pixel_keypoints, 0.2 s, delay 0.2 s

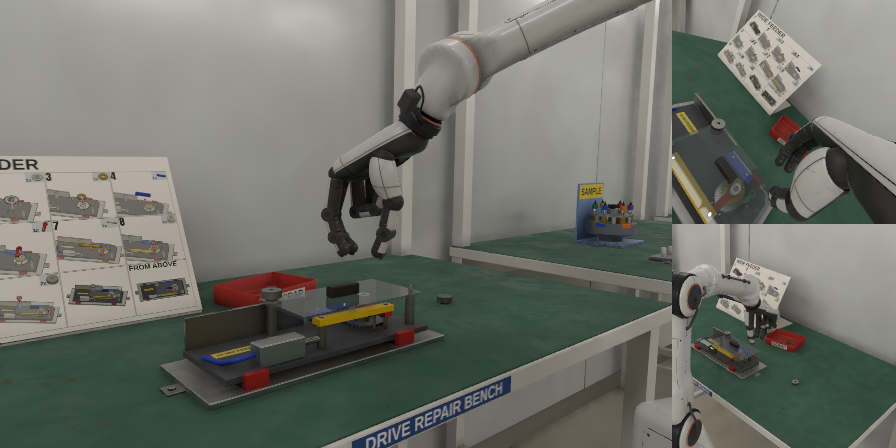R 41 31 835, -1 99 11, -83 -7 55, 34, tips 22 39 176, 34 94 178, 9 94 178, -14 57 94, -30 56 84. Camera 259, 0 -99 -12

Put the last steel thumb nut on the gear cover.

R567412575581521580550519569t500500500i500500500m500500500r500500500l500500500
